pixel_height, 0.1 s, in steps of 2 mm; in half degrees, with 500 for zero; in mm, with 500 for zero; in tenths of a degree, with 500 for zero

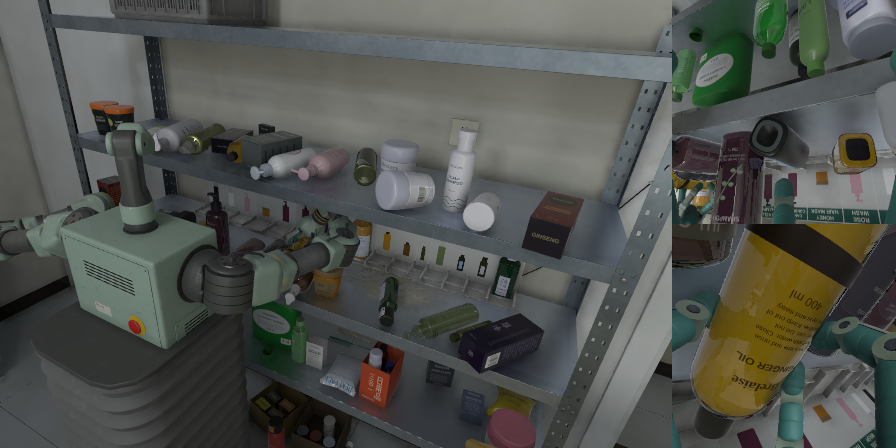R -106 727 1290, -53 83 17, -74 -55 39, 53, tips 0 -54 146, 17 17 143, -17 18 142. L -605 740 1219, 43 85 30, -85 27 46, 142, tips 0 82 147, 71 -41 147, -71 -41 147. Base. Camera 1766, 2 44 90, 100 -5 0

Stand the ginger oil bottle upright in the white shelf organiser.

R295244521500500500485t500541489i492475490m509473489 L148252513 B500500500
